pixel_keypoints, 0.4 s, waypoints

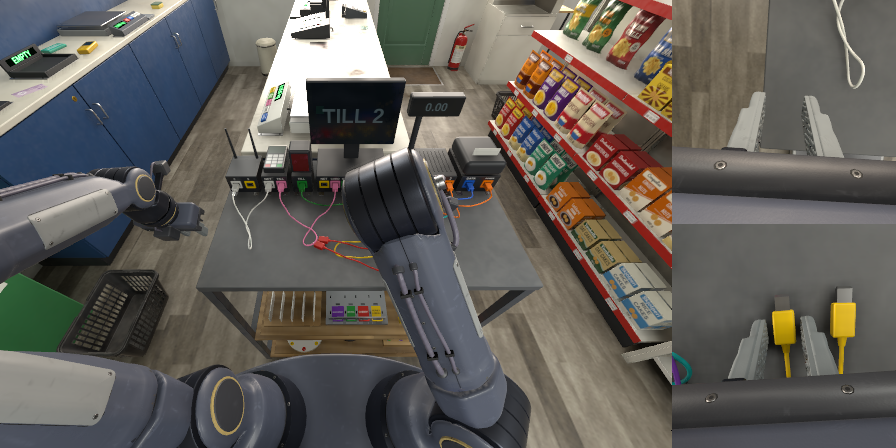R 238 48 741, 34 59 73, -2 79 -62, 28. L -335 17 619, 0 31 95, 100 0 0, 31. Base. Head 0 52. Camera 1507, 0 -62 -79

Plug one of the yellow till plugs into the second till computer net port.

R577485500582519490583528511 B500500500 E500499
